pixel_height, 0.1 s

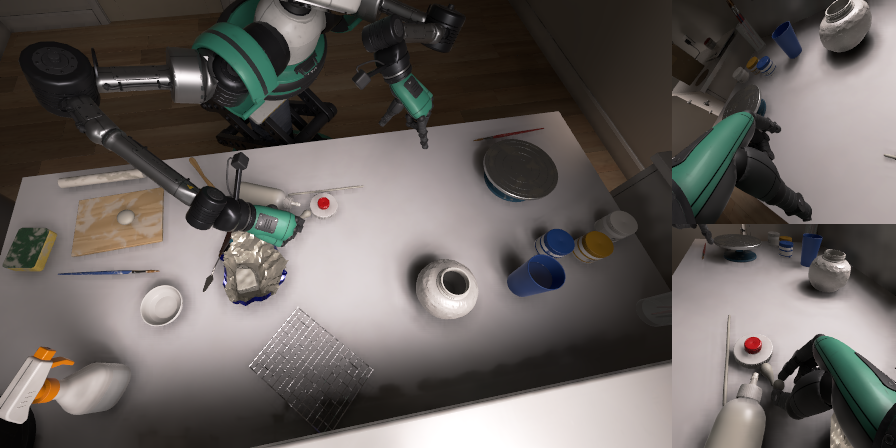R -90 680 336, 16 87 47, 92 3 -38, 4, tips 15 33 124, 15 61 125, 6 44 73, -10 40 64, -21 39 58. L 175 592 521, 0 100 0, -82 0 57, 72, tips 15 12 123, 16 -106 124, 6 -44 74, -10 -40 66, -21 -39 60. Camera 708, 2 90 43, 100 -2 0

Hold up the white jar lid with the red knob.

R300213045500500500498t500502500i500499500m500500500r500500500l500500500 L403132116t500500500i500500500m500500500r500500500l500501500
